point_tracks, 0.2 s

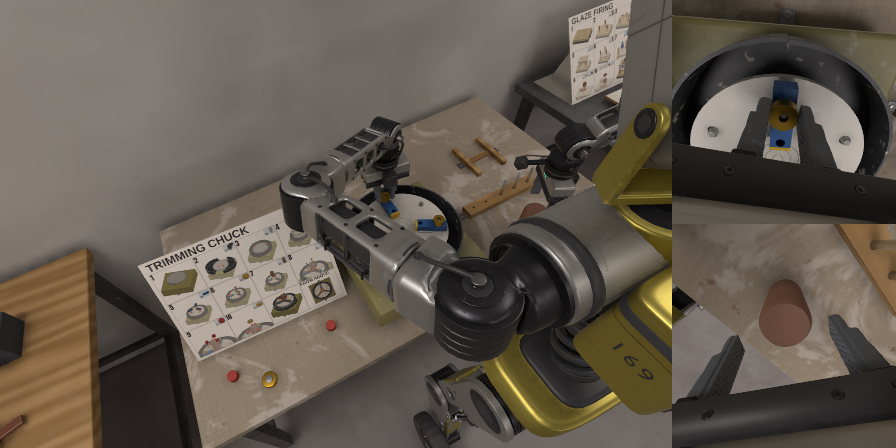R 531 -52 910, 12 58 80, 8 -81 58, 84. L 130 -76 928, 12 58 81, 95 -30 8, 27. Base. Camera 895, -12 -58 -80
0: (557.7, 170.2, 0.814)
1: (544.9, 218.9, 0.880)
2: (534.5, 187.7, 0.941)
10: (383.7, 161.8, 0.831)
11: (392.3, 191.8, 0.930)
12: (375.7, 197.1, 0.926)
base: (0.000, 0.000, 0.000)

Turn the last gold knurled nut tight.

0: (557.5, 170.1, 0.814)
1: (544.7, 218.8, 0.881)
2: (534.3, 187.7, 0.941)
10: (383.7, 163.2, 0.835)
11: (387.6, 194.6, 0.932)
12: (380.5, 196.7, 0.931)
